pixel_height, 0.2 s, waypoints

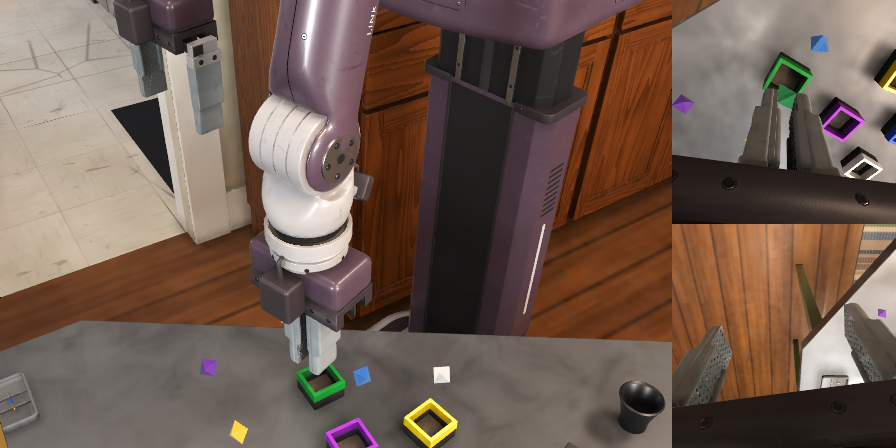R -162 363 669, 0 100 0, 68 0 -73, 94. L -21 502 451, 1 100 0, 78 -1 -62, 12. Camera 566, 0 62 79, 100 0 0

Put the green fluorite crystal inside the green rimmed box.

R179099203500500500500 L313351062500500500497
